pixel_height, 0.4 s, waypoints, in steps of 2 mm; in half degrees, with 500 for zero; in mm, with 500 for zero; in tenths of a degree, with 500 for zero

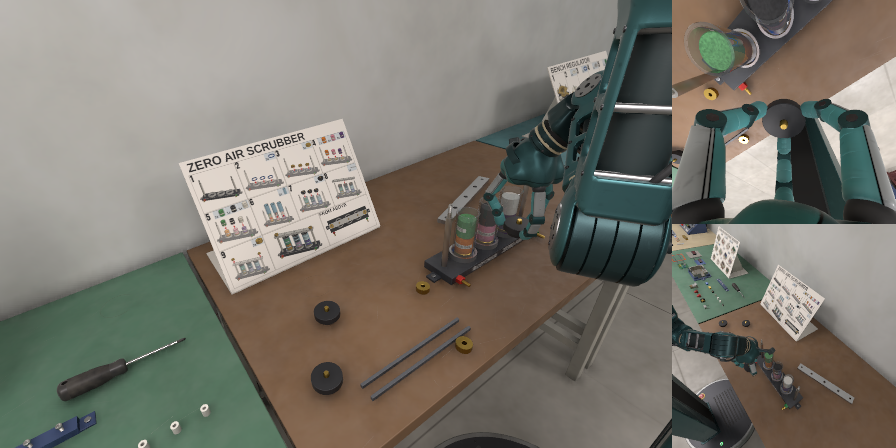R 317 385 572, 0 100 0, 83 0 -56, 46, tips 0 -31 152, 27 15 152, -27 16 152. Base. Camera 1336, -4 53 84, 100 8 0

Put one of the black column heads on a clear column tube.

R519192490500513500486t500510496i487493495m512492495 B500500500
